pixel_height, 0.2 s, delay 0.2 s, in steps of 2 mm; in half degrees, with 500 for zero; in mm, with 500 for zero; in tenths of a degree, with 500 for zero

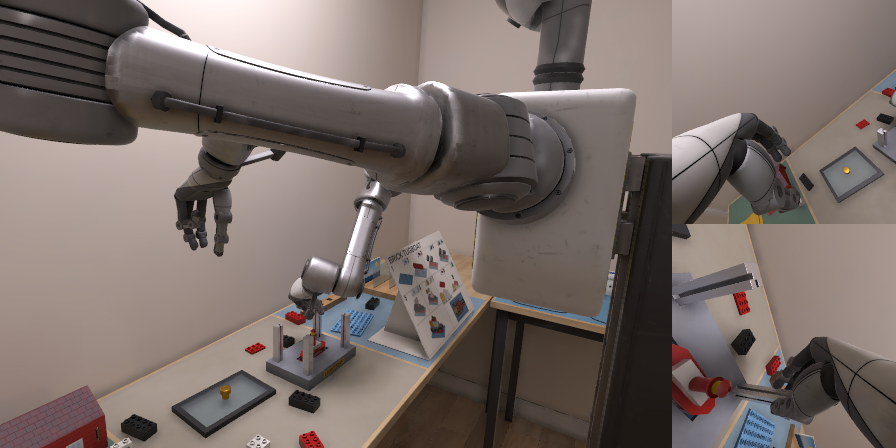R -46 475 1069, 39 73 56, -83 2 56, 13, tips 16 35 136, 26 65 137, 5 64 137, -11 41 64. L -218 189 695, 1 100 0, 78 0 -63, 47, tips 13 -19 134, 26 -82 136, 7 -83 136, -11 -43 71. Base. Camera 1387, 0 21 98, 100 -2 0

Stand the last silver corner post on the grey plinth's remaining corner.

R315308456500500500502t500499500i500501500m500501500r500500500 Lt500500500m500499500r500500500 B500500500
